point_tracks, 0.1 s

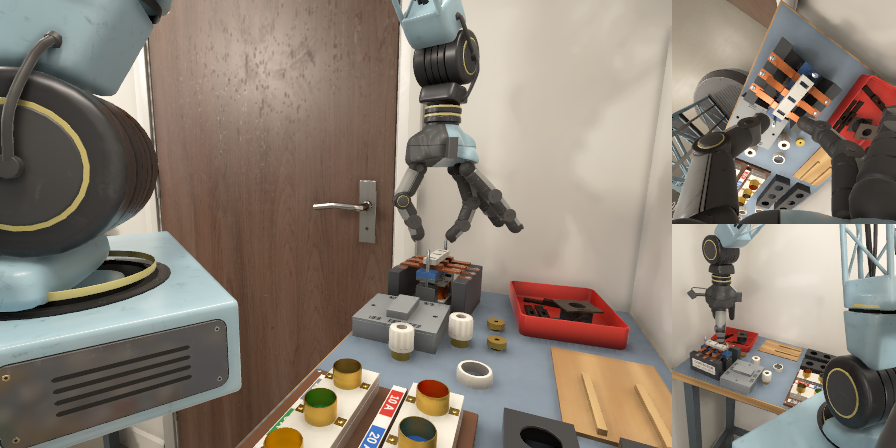R 174 8 646, -2 99 16, 100 2 3, 37, tips 0 -31 176, 30 124 157, 0 29 179, -30 124 157. Camera 264, 0 -99 -17
0: (439.0, 157.7, 0.627)
1: (418.4, 227.3, 0.645)
2: (450.7, 227.8, 0.646)
3: (0.000, -0.031, 0.176)
4: (0.030, 0.124, 0.157)
5: (0.000, 0.029, 0.179)
6: (-0.030, 0.124, 0.157)

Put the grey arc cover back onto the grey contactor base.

0: (435.5, 156.5, 0.617)
1: (417.1, 228.2, 0.625)
2: (445.6, 226.8, 0.645)
3: (0.000, -0.032, 0.176)
4: (0.030, 0.125, 0.157)
5: (0.000, 0.030, 0.178)
6: (-0.030, 0.125, 0.157)
